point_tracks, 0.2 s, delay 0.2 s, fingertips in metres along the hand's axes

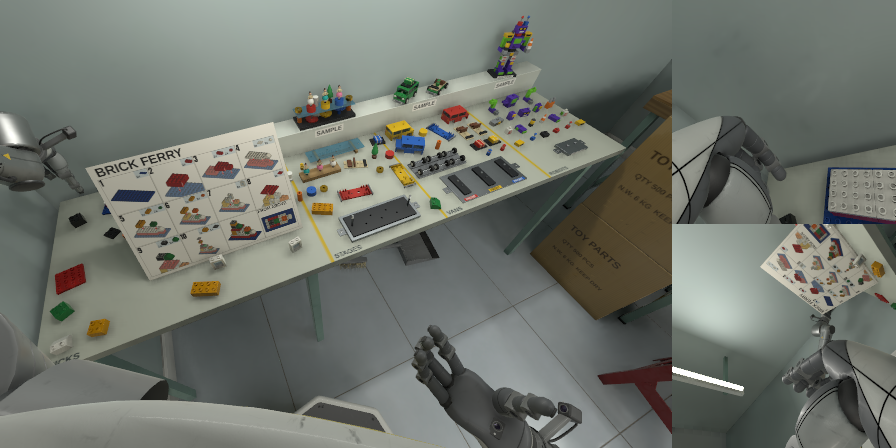R 168 164 337, -25 -72 -65, -75 -28 60, 104, tips 9 -10 133, 25 112 135, 7 113 135, -11 113 131. L -690 -113 775, 3 59 81, 75 52 -41, 36, tips 13 -14 134, 16 -87 135, 7 -47 81, -11 -43 71. Base. Camera 700, 0 -61 -80
0: (475.3, 400.1, 0.415)
1: (545.2, 400.8, 0.300)
2: (430.4, 338.2, 0.374)
3 thumb: (0.009, -0.010, 0.133)
4 index: (0.025, 0.112, 0.135)
5 middle: (0.007, 0.113, 0.135)
6 ring: (-0.011, 0.113, 0.131)
10: (33.9, 143.2, 0.678)
11: (77.2, 185.0, 0.764)
12: (68.9, 175.1, 0.787)
13 thumb: (0.013, -0.014, 0.134)
14 index: (0.016, -0.087, 0.135)
15 middle: (0.007, -0.047, 0.081)
16 ring: (-0.011, -0.043, 0.071)
base: (0.000, 0.000, 0.000)

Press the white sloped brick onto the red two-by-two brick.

0: (475.8, 400.2, 0.415)
1: (545.7, 400.7, 0.300)
2: (430.8, 338.3, 0.374)
10: (34.0, 143.1, 0.678)
11: (77.2, 184.9, 0.763)
12: (69.0, 175.0, 0.786)
15 middle: (0.007, -0.048, 0.080)
16 ring: (-0.011, -0.044, 0.071)
base: (0.024, -0.113, 0.094)
